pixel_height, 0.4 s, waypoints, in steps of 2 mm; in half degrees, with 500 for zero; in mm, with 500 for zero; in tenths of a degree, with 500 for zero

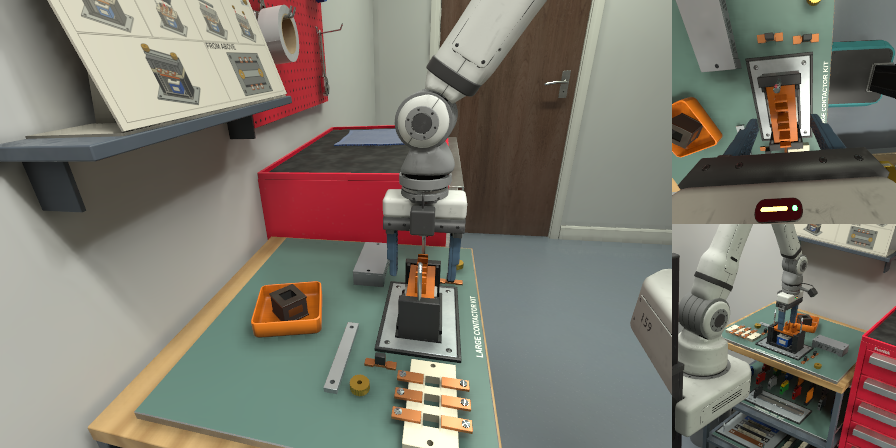R 112 293 475, 0 100 0, 96 0 -27, 75. Base. Camera 1199, -3 40 92, 100 7 0

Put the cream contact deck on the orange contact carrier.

R426249488500500500530
